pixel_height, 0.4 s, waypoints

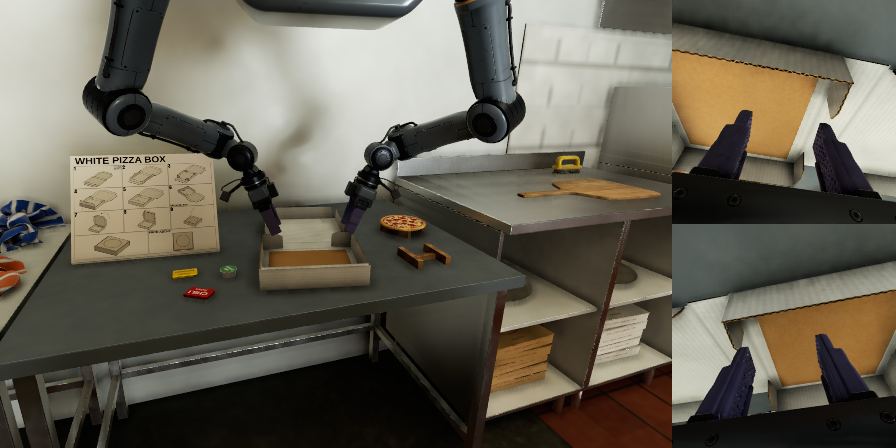R 43 365 1107, -37 93 -5, 14 0 -99, 60. L -161 365 1079, 37 93 4, -13 1 99, 60. Base. Camera 461, 1 31 95, 100 -2 0

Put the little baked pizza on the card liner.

R347223095500501500500 L274225096500499500500 B525501465
